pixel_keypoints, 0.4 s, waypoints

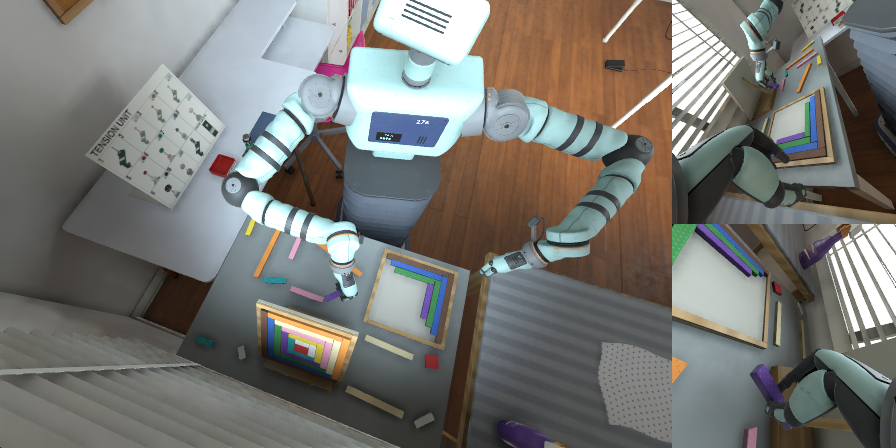R 14 194 852, -31 45 84, 44 85 -30, 6, tips 13 25 104, 13 50 105, 6 38 53. L 425 127 828, 1 41 91, 95 -29 12, 19, tips 12 -17 105, 13 -61 106, 5 -37 62. Base. Camera 940, 0 -41 -91

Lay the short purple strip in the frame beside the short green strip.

R572583514551585521551594524t501511497i501490497m500500500 L675547500660563501645571500t500500500i500500500m500500500 B500500500
